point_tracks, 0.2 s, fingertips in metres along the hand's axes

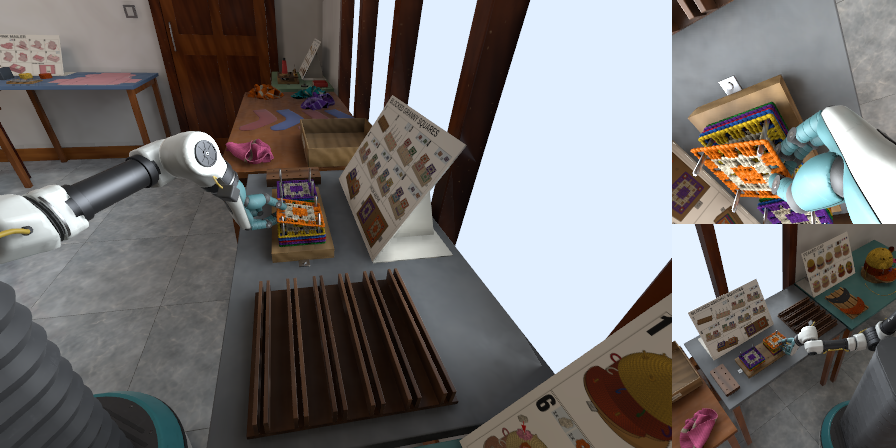R -123 -29 689, 73 -6 68, -32 85 41, 1, tips 15 37 124, 23 53 125, 6 54 125, -10 43 56, -22 42 51. Base. Camera 445, 3 -83 -56
0: (226.7, 211.7, 0.607)
1: (280.4, 205.6, 0.684)
2: (278.0, 214.0, 0.693)
3 thumb: (0.015, 0.037, 0.124)
4 index: (0.023, 0.053, 0.125)
5 middle: (0.006, 0.054, 0.125)
6 ring: (-0.010, 0.043, 0.056)
7 little: (-0.022, 0.042, 0.051)
base: (0.000, 0.000, 0.000)

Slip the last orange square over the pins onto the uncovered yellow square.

0: (227.4, 210.9, 0.606)
1: (280.7, 206.4, 0.685)
2: (278.2, 214.2, 0.693)
3 thumb: (0.015, 0.040, 0.123)
4 index: (0.023, 0.051, 0.124)
5 middle: (0.006, 0.052, 0.124)
7 little: (-0.021, 0.042, 0.051)
